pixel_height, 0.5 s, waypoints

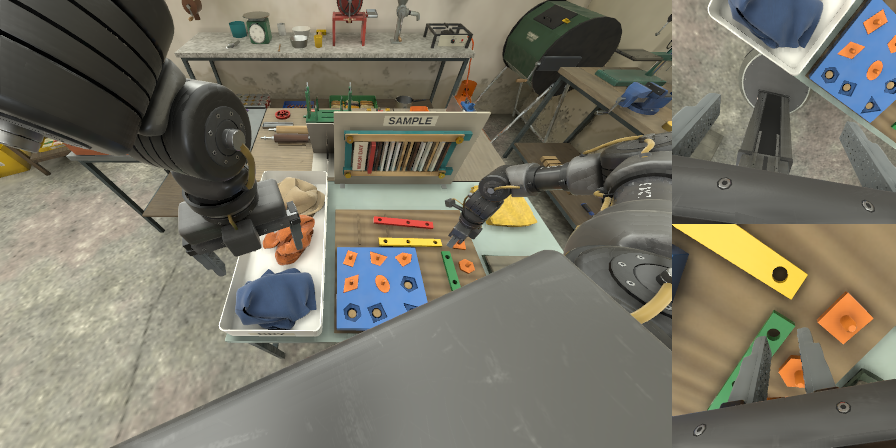R 426 699 426, 0 100 0, 70 1 71, 26. L -118 309 167, 0 100 0, 93 0 38, 110. Camera 790, 0 81 59, 100 0 0

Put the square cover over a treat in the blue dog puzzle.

R465234079501502499500 L259253480
